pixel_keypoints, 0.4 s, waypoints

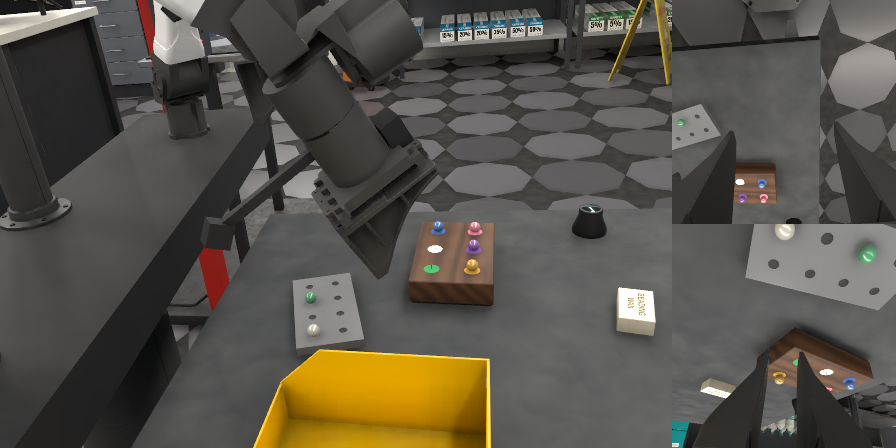R 35 35 573, 54 66 52, -29 -43 85, 22. L -82 -141 727, 16 90 41, 16 -43 89, 75. Camera 363, -10 -89 -45

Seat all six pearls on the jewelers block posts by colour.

R396477491481627487471591489 L409168500
